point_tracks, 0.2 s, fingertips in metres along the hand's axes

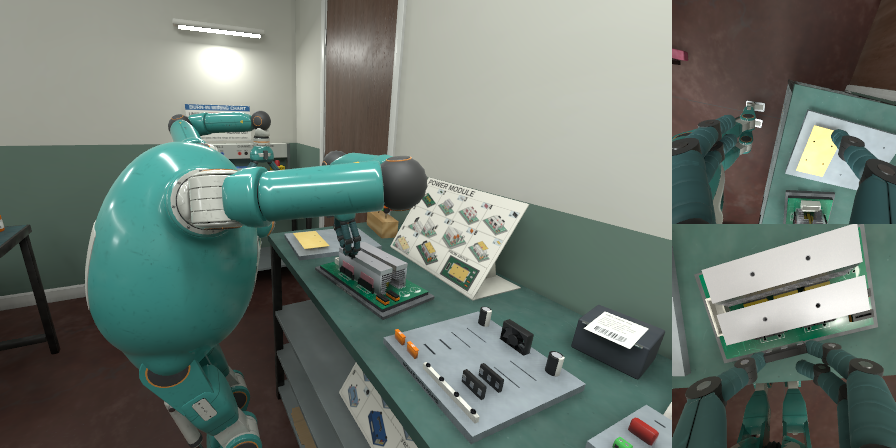R 30 64 940, 12 91 39, 38 32 -87, 35, tips 0 -27 145, 12 30 147, -12 20 145. L -281 -151 1286, -3 95 31, 83 -14 54, 105, tips 0 62 145, 12 -61 147, -12 -61 147. Base. Camera 482, 2 -95 -31
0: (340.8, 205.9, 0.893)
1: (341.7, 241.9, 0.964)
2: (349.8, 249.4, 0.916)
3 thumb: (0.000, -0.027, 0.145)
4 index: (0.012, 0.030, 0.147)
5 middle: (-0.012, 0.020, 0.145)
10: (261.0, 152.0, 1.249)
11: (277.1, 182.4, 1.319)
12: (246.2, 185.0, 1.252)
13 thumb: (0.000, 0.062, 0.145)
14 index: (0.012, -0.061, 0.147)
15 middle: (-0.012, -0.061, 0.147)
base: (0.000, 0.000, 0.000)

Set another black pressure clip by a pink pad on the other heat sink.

0: (337.1, 211.4, 0.914)
1: (339.0, 247.0, 0.980)
2: (344.9, 252.6, 0.945)
3 thumb: (0.000, -0.020, 0.144)
4 index: (0.012, 0.020, 0.145)
10: (261.1, 152.1, 1.249)
11: (277.2, 182.5, 1.319)
12: (246.2, 185.1, 1.252)
13 thumb: (0.000, 0.061, 0.145)
